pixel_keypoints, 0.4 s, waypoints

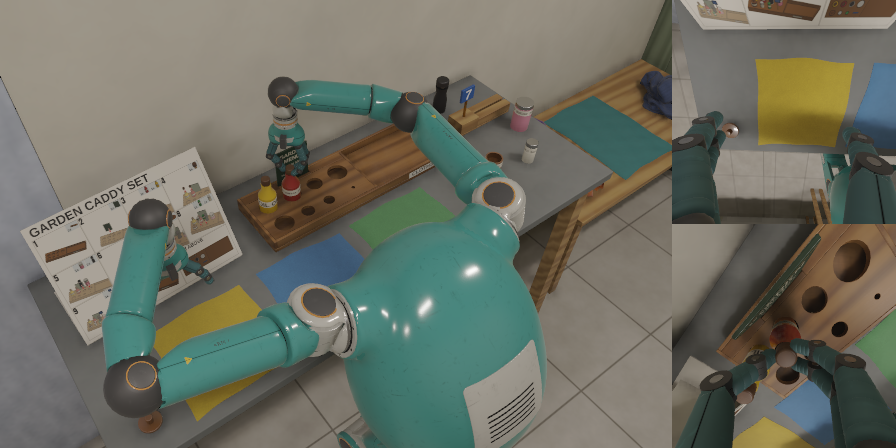R -121 -146 1631, 0 67 74, 99 11 -10, 13, tips 0 -15 145, 12 15 146, -12 14 146. L -325 146 1282, 0 66 75, 81 -44 39, 126, tips 0 75 145, 12 -74 147, -12 -74 147. Base. Camera 2074, 0 -67 -74

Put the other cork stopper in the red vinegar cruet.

R450360500443414501462416500t500490500i500510500m500511500 L328551500 B500500500
